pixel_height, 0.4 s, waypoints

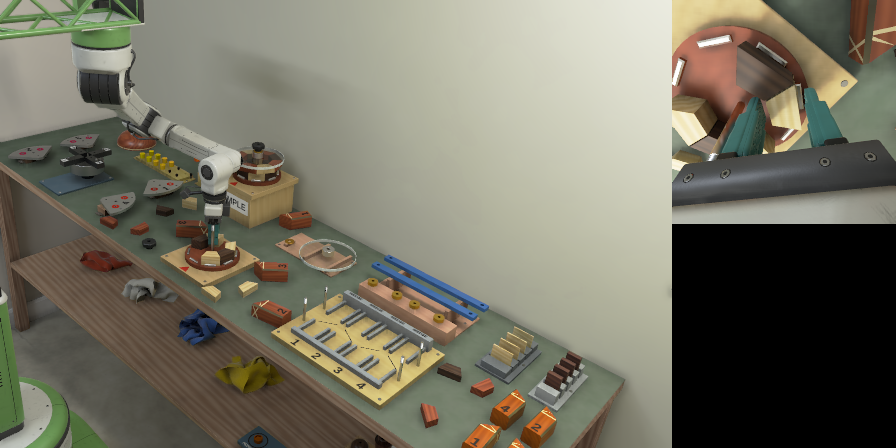R -266 1067 1828, 0 100 0, -7 0 100, 44. Base. Camera 1126, 5 48 88, 100 -10 0

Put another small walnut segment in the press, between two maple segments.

R213224091500480500500
